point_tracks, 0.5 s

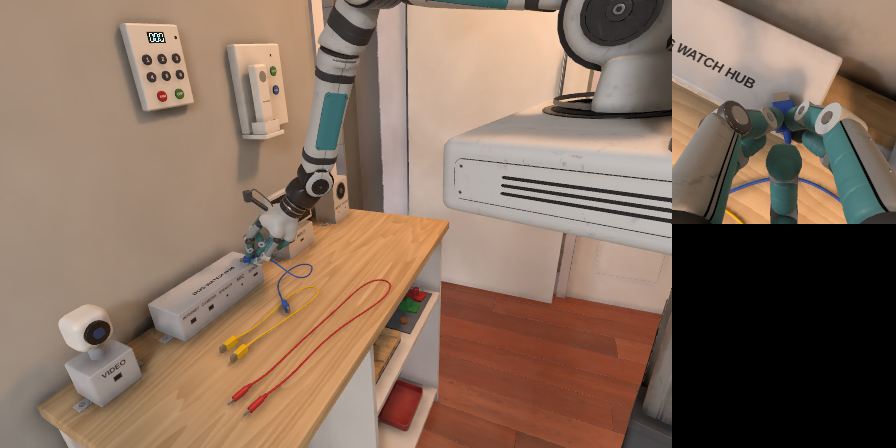R -201 74 944, -61 71 35, 66 22 72, 24, tips 0 -15 147, 14 -4 147, 14 20 147, 13 -17 94, -23 -7 147. Base. Camera 512, -9 -91 -39
0: (281.6, 218.2, 0.902)
1: (247.1, 251.1, 0.928)
2: (261.5, 254.0, 0.960)
3: (0.000, -0.015, 0.147)
4: (0.014, -0.004, 0.147)
5: (0.014, 0.020, 0.147)
6: (0.013, -0.017, 0.094)
7: (-0.023, -0.007, 0.147)
base: (0.000, 0.000, 0.000)

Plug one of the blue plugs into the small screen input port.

0: (282.8, 219.6, 0.908)
1: (245.7, 250.3, 0.930)
2: (259.4, 254.0, 0.962)
3: (0.000, -0.014, 0.147)
4: (0.013, -0.004, 0.147)
5: (0.015, 0.020, 0.147)
6: (0.013, -0.017, 0.093)
